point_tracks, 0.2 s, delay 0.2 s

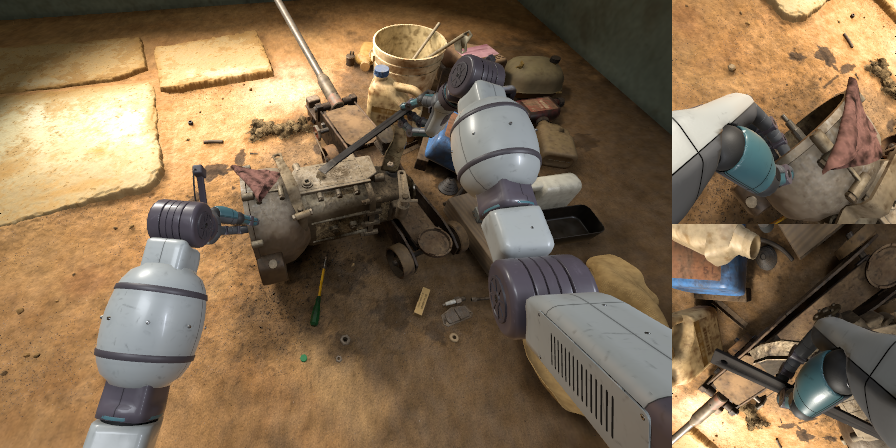R 194 -312 914, -60 -42 68, 22 73 64, 0, tips 17 50 152, 30 69 153, 1 71 154. L -214 -5 828, 65 1 76, 75 -13 -64, 12, tips 21 -49 152, 29 -81 153, 6 -83 154. Camera 929, 0 -59 -81
0: (441.8, 117.6, 0.832)
1: (405.7, 105.1, 0.908)
2: (406.3, 112.0, 0.921)
3: (0.017, 0.050, 0.152)
4: (0.030, 0.069, 0.153)
5: (0.001, 0.071, 0.154)
10: (202.4, 220.1, 0.737)
11: (252.5, 220.2, 0.817)
12: (244.8, 221.9, 0.838)
13: (0.021, -0.049, 0.152)
14: (0.029, -0.081, 0.153)
15: (0.006, -0.083, 0.154)

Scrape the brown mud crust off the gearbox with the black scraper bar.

0: (427.5, 111.9, 0.844)
1: (385.4, 109.7, 0.911)
2: (387.1, 116.5, 0.923)
3: (0.023, 0.076, 0.141)
4: (0.029, 0.061, 0.150)
5: (0.007, 0.052, 0.143)
10: (202.3, 220.2, 0.736)
11: (250.9, 220.5, 0.821)
12: (246.0, 221.6, 0.834)
13: (0.025, -0.076, 0.140)
14: (0.029, -0.065, 0.148)
15: (0.007, -0.070, 0.150)
